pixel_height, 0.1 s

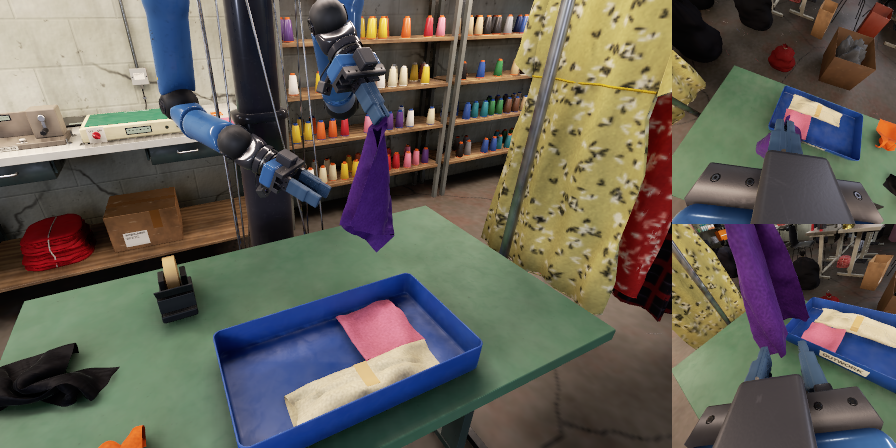R -39 332 722, 84 41 -36, -40 0 -92, 40. L 79 161 697, 43 70 -58, -80 -1 -60, 2. Base. Camera 548, 0 49 87, 100 1 0

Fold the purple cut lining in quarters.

R318194216 L378114388500500500501 B500500500
